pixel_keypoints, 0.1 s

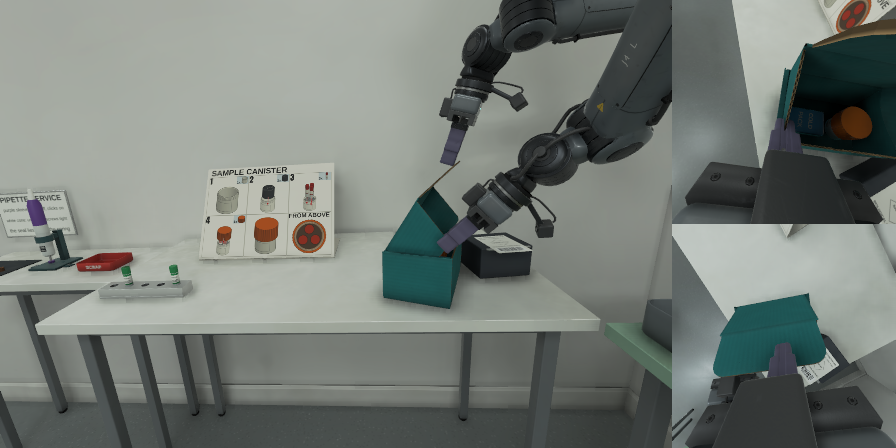R 239 -138 668, -21 90 37, 43 -26 87, 0. L 210 36 593, -59 65 48, 45 -24 86, 2. Base. Camera 330, -6 -97 -25

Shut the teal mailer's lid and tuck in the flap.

R637328501617417495618415503 L662462500610523504609530496
